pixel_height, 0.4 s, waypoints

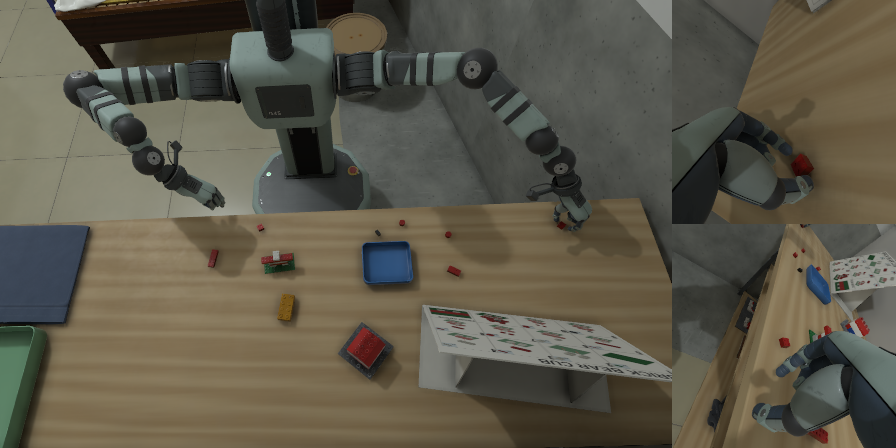R -371 975 526, 5 100 -1, 94 -5 -33, 21, tips 13 16 104, 13 63 106, 5 37 62, -9 34 55. L 556 1021 465, 5 100 -4, -70 6 71, 16, tips 13 -20 104, 12 -60 105, 6 -37 63, -8 -34 55. Base. Camera 1037, -4 91 42, 100 4 0

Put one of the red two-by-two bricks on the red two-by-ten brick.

R213201062500500500501t500500500i500501500m500500500r500500500 L562223013500500500498t500497500i500503500m500500500r500500500 B500500500
